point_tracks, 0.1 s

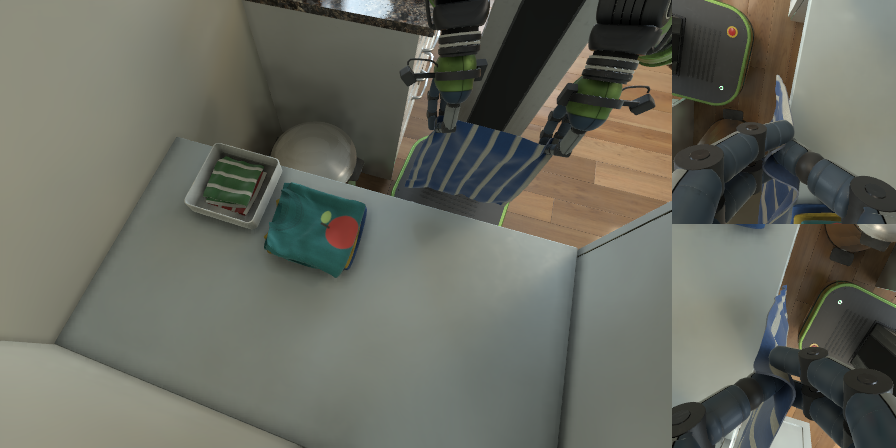R 193 -188 663, 5 42 90, -8 -90 43, 0, tips 0 -7 143, 12 -1 144, -12 0 145. L 383 -137 631, 4 42 91, -25 88 -40, 0, tips 0 2 144, 12 -2 147, -12 -3 147. Base. Camera 831, -5 -37 -93
0: (454.1, 70.1, 0.555)
1: (439.1, 126.5, 0.659)
2: (436.9, 118.2, 0.668)
3: (0.000, -0.007, 0.143)
4: (0.012, -0.001, 0.144)
5: (-0.012, 0.000, 0.145)
10: (592.1, 95.7, 0.522)
11: (550.2, 150.4, 0.627)
12: (550.2, 141.4, 0.635)
13: (0.000, 0.002, 0.144)
14: (0.012, -0.002, 0.147)
15: (-0.012, -0.003, 0.147)
base: (0.000, 0.000, 0.000)

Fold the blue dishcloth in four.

0: (453.9, 70.5, 0.558)
1: (439.0, 126.5, 0.662)
2: (436.8, 118.2, 0.671)
3: (0.000, 0.018, 0.128)
4: (0.012, -0.019, 0.133)
5: (-0.012, -0.018, 0.134)
10: (591.2, 96.4, 0.525)
11: (549.6, 150.8, 0.630)
12: (549.7, 141.8, 0.638)
13: (0.000, -0.025, 0.125)
14: (0.012, 0.021, 0.133)
15: (-0.012, 0.021, 0.133)
